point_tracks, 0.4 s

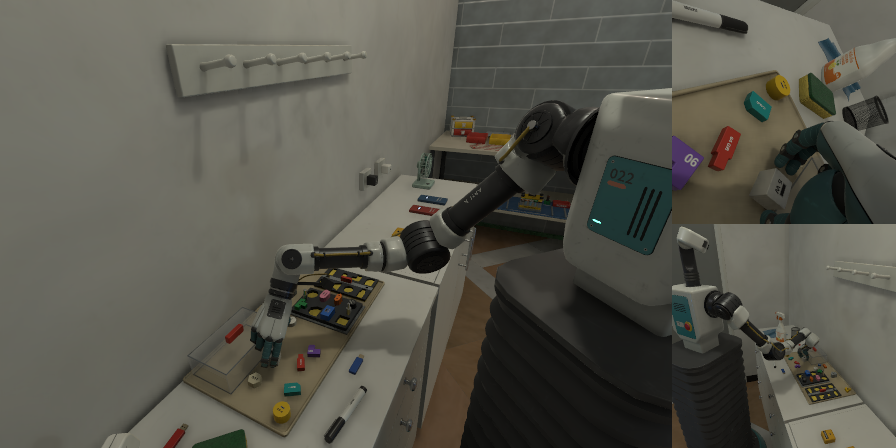R -150 304 812, -23 86 46, -10 45 -89, 44, tips 15 17 125, 24 76 125, 7 76 125, -10 40 66, -21 39 59. Base. Camera 1487, -3 -89 -45
0: (279.7, 313.8, 0.757)
1: (275.3, 340.9, 0.840)
2: (268.2, 361.8, 0.783)
3: (0.015, 0.017, 0.125)
4: (0.024, 0.076, 0.125)
5: (0.007, 0.076, 0.125)
6: (-0.010, 0.040, 0.066)
7: (-0.021, 0.039, 0.059)
base: (0.000, 0.000, 0.000)

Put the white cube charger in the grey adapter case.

0: (279.7, 313.8, 0.757)
1: (274.5, 343.3, 0.833)
2: (269.1, 359.2, 0.790)
3: (0.015, 0.026, 0.125)
4: (0.024, 0.069, 0.125)
5: (0.007, 0.067, 0.125)
7: (-0.021, 0.039, 0.060)
